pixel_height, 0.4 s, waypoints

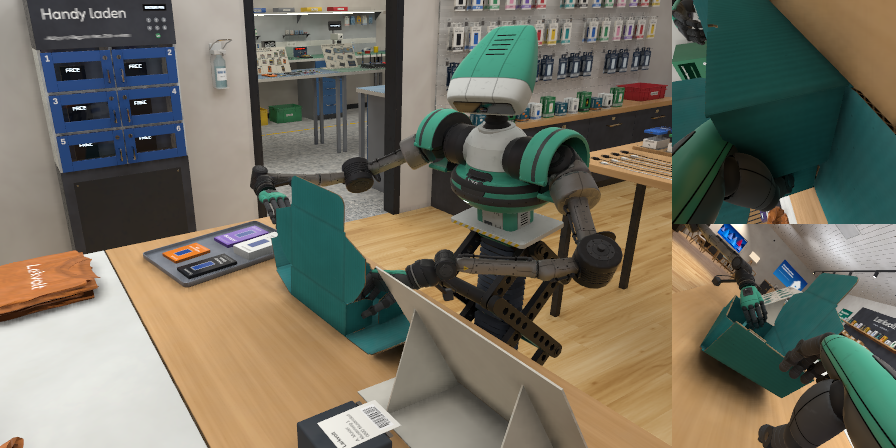R -162 592 1543, 19 82 -54, 39 -56 -73, 62, tips 15 8 124, 21 85 125, 4 85 125, -12 86 122, -27 88 109. L 54 666 1168, -68 57 -47, 57 1 -82, 0, tips 11 -39 123, 21 -52 124, 4 -51 125, -13 -51 122, -28 -50 109. Base. Camera 706, -1 35 94, 100 2 0

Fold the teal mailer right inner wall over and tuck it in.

R287242075484505493501t500500500i500500500m500499500r500500500l500500500 L363321019499500501501t507480492i499510496m500507497r500503498l501502499 B500500500
